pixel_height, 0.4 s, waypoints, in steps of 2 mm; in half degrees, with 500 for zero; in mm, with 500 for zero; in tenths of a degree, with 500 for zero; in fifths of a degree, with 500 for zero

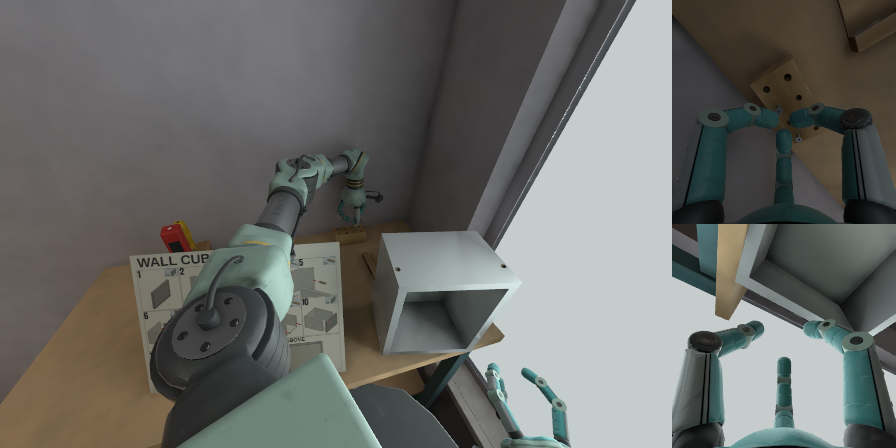R 329 494 174, 14 -5 99, 0 -100 -5, 50, tips 0 -33 147, 28 16 147, -28 16 146. L 63 497 699, 0 100 0, 22 0 -97, 15, tips 0 15 132, 13 -7 132, -13 -8 133. Base. Head 57 36. Camera 1378, 0 59 81, 100 0 0

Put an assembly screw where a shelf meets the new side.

R506377442500500500501t500500500i500500500m500501500 L351226424500500500501t500500500i501500500m499499500 B500500500 E499500
